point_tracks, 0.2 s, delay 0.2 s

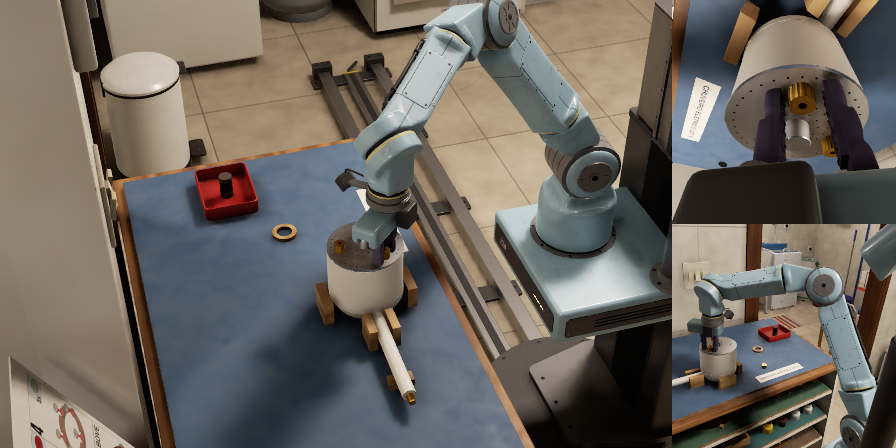R 83 35 1775, 3 78 62, -52 54 -66, 27. Camera 2172, -3 -78 -62
0: (387.4, 184.1, 1.701)
1: (394.3, 236.8, 1.791)
2: (380.0, 253.2, 1.760)

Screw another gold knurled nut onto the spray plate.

0: (382.3, 185.0, 1.699)
1: (381.4, 241.9, 1.781)
2: (383.1, 249.9, 1.766)
